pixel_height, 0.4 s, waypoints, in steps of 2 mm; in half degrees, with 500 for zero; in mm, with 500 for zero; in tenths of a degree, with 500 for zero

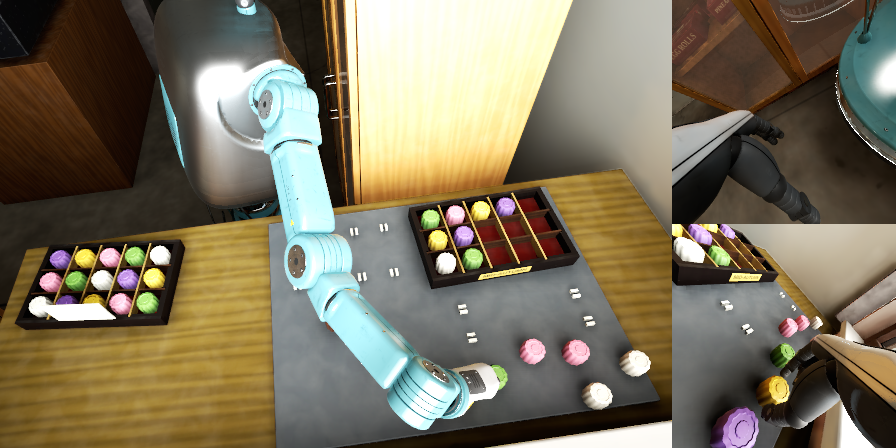R 168 779 192, 0 100 0, 96 0 29, 29, tips 15 17 124, 15 77 126, 6 43 74. L -426 1280 1175, -31 94 -14, -85 -34 -40, 96, tips 15 12 123, 21 -106 124, 4 -106 125. Base. Camera 1642, -5 81 58, 100 6 0

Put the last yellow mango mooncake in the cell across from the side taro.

R462394431500498500478t500508500i500489500m500500500 L250176181500500499500 B500500500
